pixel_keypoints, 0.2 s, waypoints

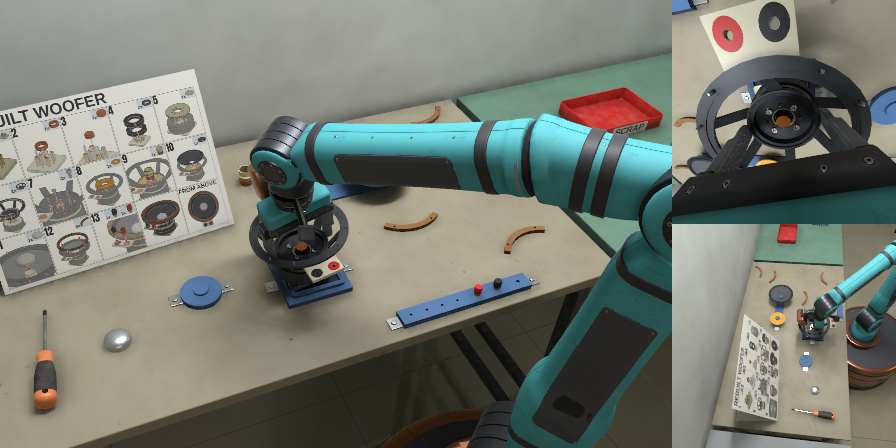R -61 30 1192, 5 60 80, -87 43 -26, 95. Camera 901, 3 -75 -66

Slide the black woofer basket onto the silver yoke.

R468456509494509507441542503
